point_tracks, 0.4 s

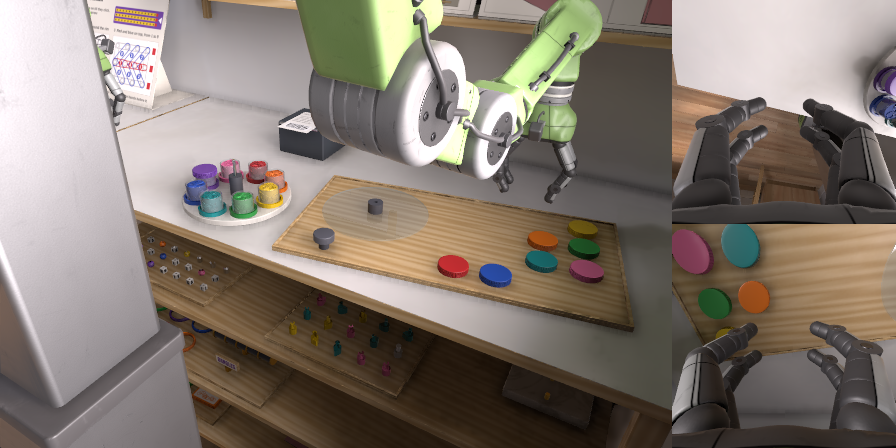R 329 -65 871, -2 86 51, -88 -26 40, 58, tips 18 -37 147, 18 37 146, -18 37 146, -18 -36 146. L -465 -201 988, -1 86 51, 96 16 -25, 40, tips 18 28 147, 18 -28 147, -18 -28 146, -18 28 147. Base. Camera 1277, 1 -86 -52
0: (544.2, 116.9, 0.810)
1: (552.0, 190.0, 0.856)
2: (505.1, 179.7, 0.887)
3: (0.018, -0.037, 0.147)
4: (0.018, 0.037, 0.146)
5: (-0.018, 0.037, 0.146)
6: (-0.018, -0.036, 0.146)
10: (79.4, 55.5, 0.926)
11: (107.9, 120.8, 0.981)
12: (81.7, 117.5, 0.995)
13: (0.018, 0.028, 0.147)
14: (0.018, -0.028, 0.147)
15: (-0.018, -0.028, 0.146)
16: (-0.018, 0.028, 0.147)
base: (0.000, 0.000, 0.000)

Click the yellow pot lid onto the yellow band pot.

0: (600.4, 131.4, 0.802)
1: (605.8, 204.2, 0.848)
2: (556.5, 193.6, 0.879)
5: (-0.018, 0.036, 0.146)
6: (-0.018, -0.037, 0.147)
10: (79.5, 55.4, 0.926)
11: (108.0, 120.8, 0.980)
12: (81.8, 117.4, 0.995)
13: (0.018, 0.029, 0.147)
14: (0.018, -0.027, 0.147)
16: (-0.018, 0.029, 0.147)
